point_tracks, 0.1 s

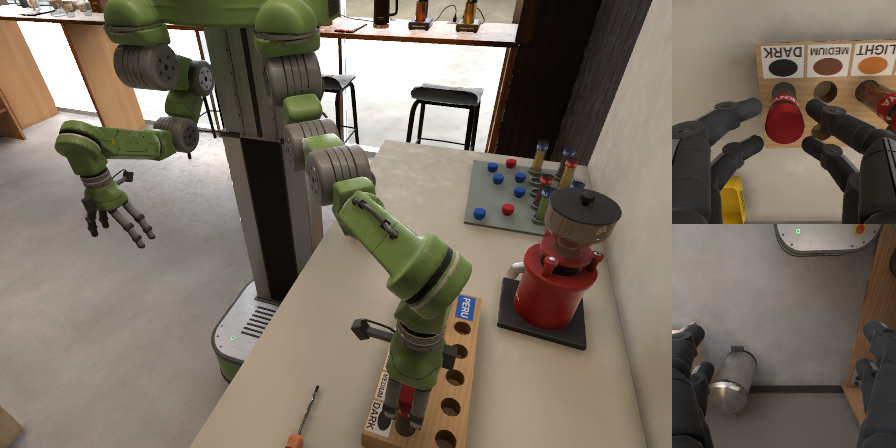R -539 24 1011, 3 79 61, 94 18 -29, 126, tips 18 -74 147, 18 74 147, -18 74 147, -18 -74 147. L 112 257 600, 4 79 61, 40 -57 72, 35, tips 19 25 147, 18 -26 147, -18 -26 146, -18 25 147. Base. Camera 711, -3 -79 -61
0: (102.7, 192.4, 0.938)
1: (98.8, 227.1, 1.032)
2: (144.3, 238.0, 0.990)
3: (0.018, -0.074, 0.147)
4: (0.018, 0.074, 0.147)
5: (-0.018, 0.074, 0.147)
6: (-0.018, -0.074, 0.147)
10: (416.7, 345.8, 0.527)
11: (414.3, 379.2, 0.619)
12: (404.7, 411.5, 0.580)
13: (0.019, 0.025, 0.147)
14: (0.018, -0.026, 0.147)
15: (-0.018, -0.026, 0.146)
16: (-0.018, 0.025, 0.147)
base: (0.000, 0.000, 0.000)

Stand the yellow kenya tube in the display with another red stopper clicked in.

0: (102.6, 192.5, 0.938)
1: (98.8, 227.1, 1.032)
2: (144.3, 238.0, 0.990)
10: (414.6, 331.9, 0.519)
11: (415.0, 369.0, 0.610)
12: (405.5, 400.3, 0.571)
14: (0.018, -0.025, 0.147)
15: (-0.018, -0.025, 0.147)
